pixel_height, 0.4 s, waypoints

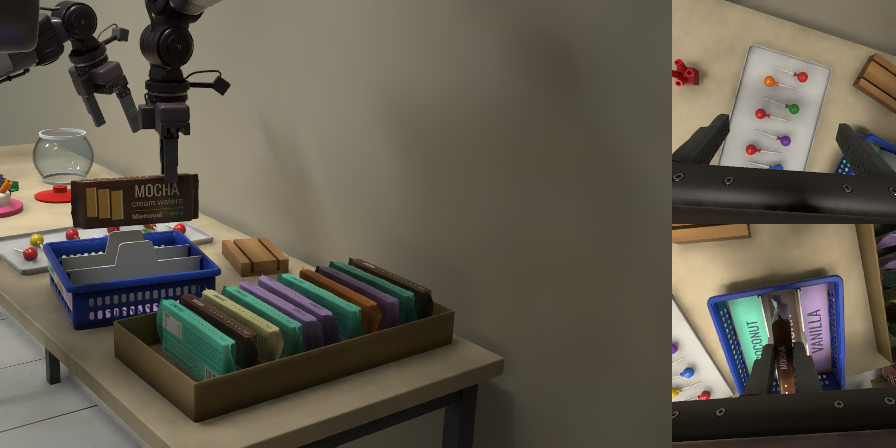R -259 353 1450, 1 100 0, 37 0 -93, 18. L -409 324 1732, 29 93 24, 74 -6 -67, 110. Base. Camera 564, 1 28 96, 100 -4 0

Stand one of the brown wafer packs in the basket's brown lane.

R162169213500492501497 L116121241 B500500500
